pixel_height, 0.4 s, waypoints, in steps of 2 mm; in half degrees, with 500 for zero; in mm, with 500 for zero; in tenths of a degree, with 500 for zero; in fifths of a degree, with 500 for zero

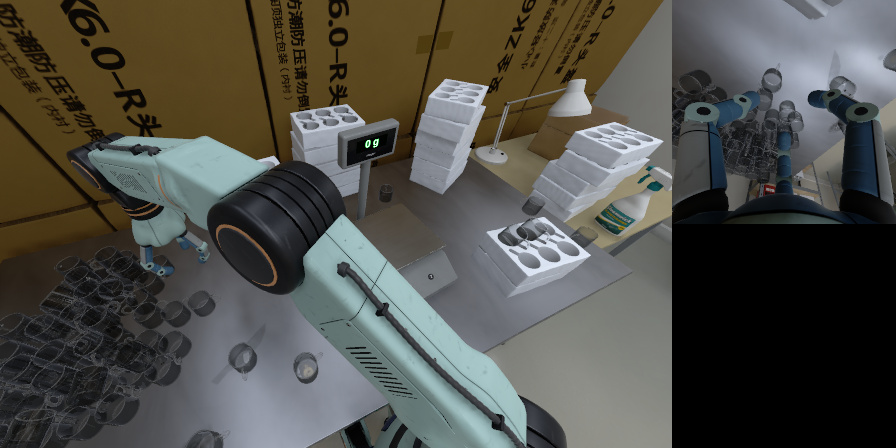R -349 472 336, 2 100 -1, 41 -1 -91, 62, tips 0 -39 146, 34 19 146, -34 20 146. Base. Head -22 47. Camera 1505, 0 73 68, 100 0 0

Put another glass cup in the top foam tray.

R183282465500489501501t500500500i500500500m500500500
